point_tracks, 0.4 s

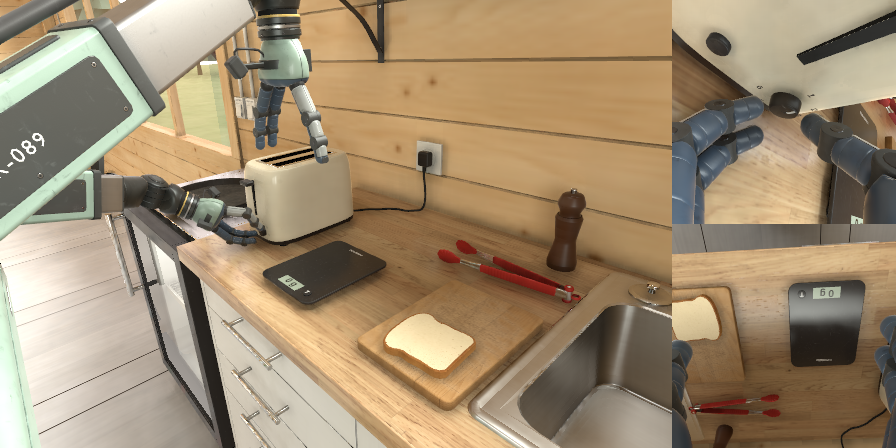R -68 -119 634, 6 92 40, -64 -27 72, 126, tips 0 -75 146, 12 74 147, -12 74 147. L -195 17 1009, 84 36 40, 54 -55 -64, 25, tips 0 20 144, 12 -22 146, -12 -22 146. Camera 451, -6 -92 -40
0: (281.4, 59.3, 0.587)
1: (319.5, 151.5, 0.582)
2: (264.9, 138.2, 0.687)
3: (0.000, -0.075, 0.146)
4: (0.012, 0.074, 0.147)
5: (-0.012, 0.074, 0.147)
10: (205.6, 211.8, 0.961)
11: (257.7, 225.1, 0.995)
12: (249.9, 235.2, 1.024)
13: (0.000, 0.020, 0.144)
14: (0.012, -0.022, 0.146)
15: (-0.012, -0.022, 0.146)

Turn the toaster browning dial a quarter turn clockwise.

0: (281.3, 59.3, 0.587)
1: (319.4, 151.5, 0.582)
2: (264.8, 138.2, 0.687)
10: (210.5, 214.5, 0.966)
11: (262.6, 227.2, 0.998)
12: (254.0, 238.2, 1.030)
13: (0.000, 0.024, 0.146)
14: (0.012, -0.023, 0.147)
15: (-0.012, -0.023, 0.147)
